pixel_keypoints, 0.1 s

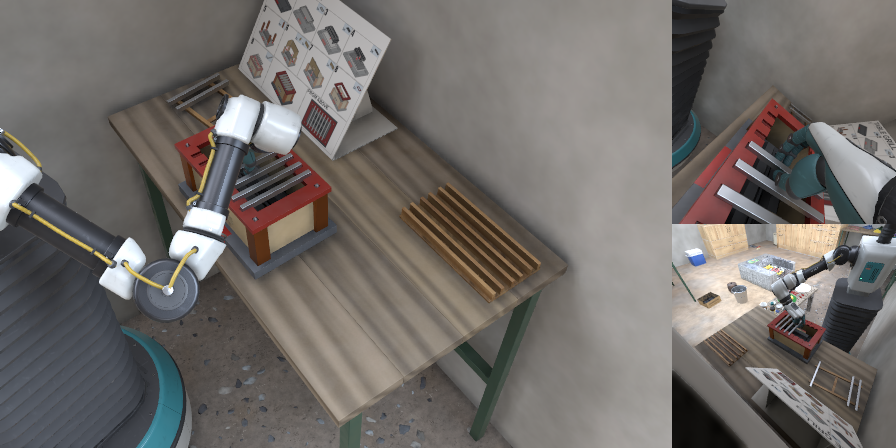R -180 -113 1318, -3 55 84, -61 -67 42, 10, tips 15 35 124, 24 60 125, 7 61 125, -10 42 56, -22 42 51. Base. Camera 1071, 0 -65 -76

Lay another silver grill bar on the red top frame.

R402344494413415494402397495t500495500i500502500m500502500r499500500l500500500 B500500500
